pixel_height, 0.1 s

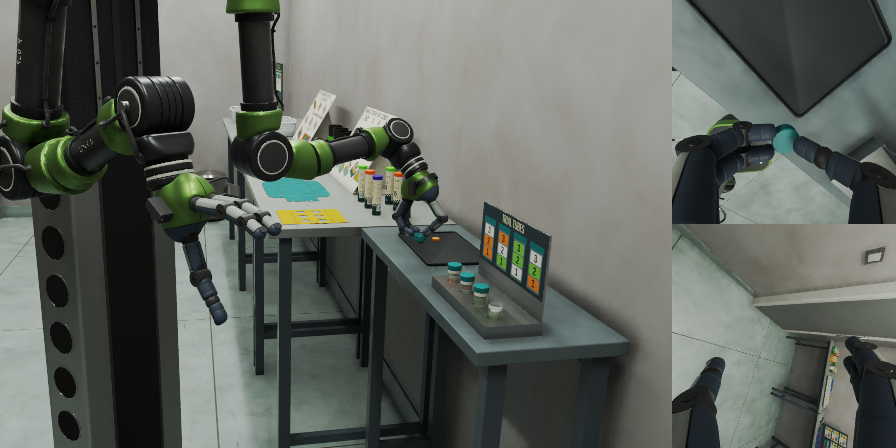R -107 254 731, 65 54 -54, 42 -84 -34, 126, tips 0 -75 146, 12 74 147, -12 74 147. L 205 416 1477, 5 100 -5, 79 -7 -60, 16, tips 0 17 129, 12 -16 131, -12 -16 131. Base. Camera 484, 1 26 97, 100 -3 0

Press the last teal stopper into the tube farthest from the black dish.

R238271230500500500500i500500500m500500500 L429239078500500499485t500487492i500510496m500509496 B500500500
